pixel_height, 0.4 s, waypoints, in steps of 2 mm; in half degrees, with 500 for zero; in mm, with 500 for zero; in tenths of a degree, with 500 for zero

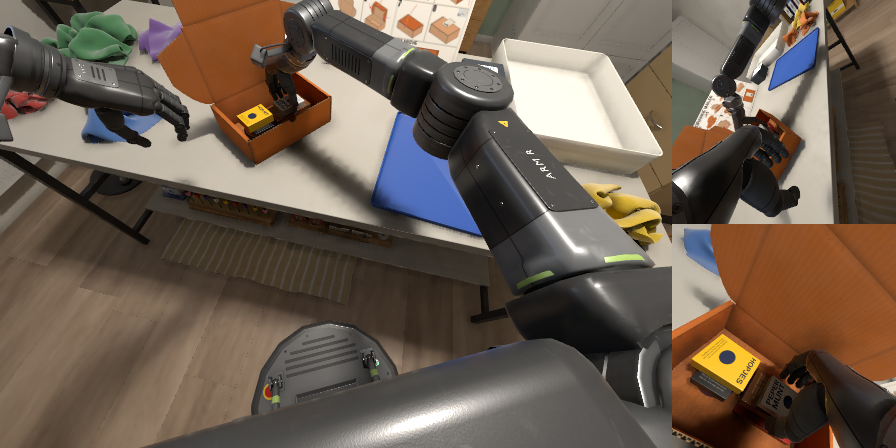R -116 406 574, 1 100 0, -67 0 74, 56, tips 15 11 125, 21 82 126, 4 81 125, -12 82 122, -27 82 109. L -293 314 335, -9 97 22, -92 0 -40, 42, tips 15 -18 124, 21 -75 125, 4 -75 125, -12 -75 121, -28 -77 109. Base. Camera 1245, 3 88 47, 100 -4 0

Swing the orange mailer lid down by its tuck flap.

R283096426500500500501t500500500i500501500m500500500r500501500l499503499 L161136466t500500500i500500500m500501500r500500500l500500500 B500500500
